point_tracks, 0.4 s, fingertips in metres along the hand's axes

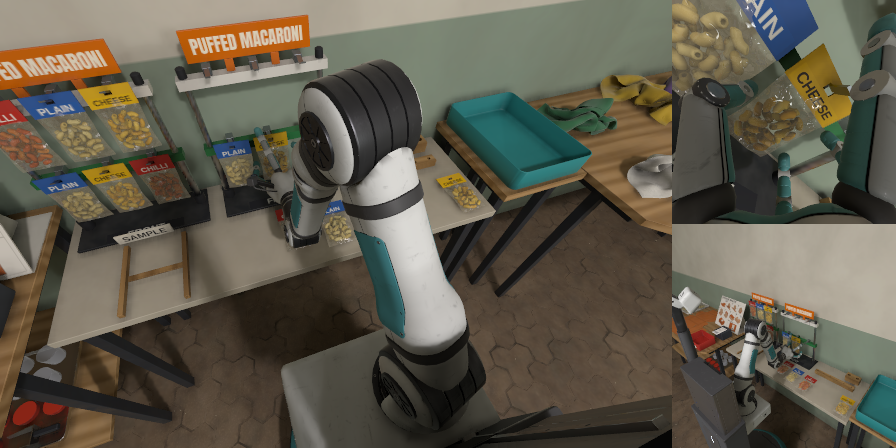R -157 -173 823, -32 -75 58, 95 -26 19, 102, tips 0 -59 147, 111 -36 131, 35 47 147, -34 47 146, -110 -35 132. Base. Camera 680, 0 -61 -79
0: (288.1, 189.8, 0.754)
1: (255.8, 164.7, 0.812)
2: (299.4, 155.0, 0.835)
3 thumb: (0.000, -0.059, 0.147)
4 index: (0.111, -0.036, 0.131)
5 middle: (0.035, 0.047, 0.147)
6 ring: (-0.034, 0.047, 0.146)
7 little: (-0.110, -0.035, 0.132)
base: (0.000, 0.000, 0.000)

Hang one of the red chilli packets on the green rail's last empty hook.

0: (288.3, 189.9, 0.752)
1: (255.8, 164.8, 0.810)
2: (299.7, 155.1, 0.834)
3 thumb: (0.000, -0.060, 0.146)
4 index: (0.114, -0.037, 0.128)
6 ring: (-0.035, 0.048, 0.146)
7 little: (-0.112, -0.036, 0.130)
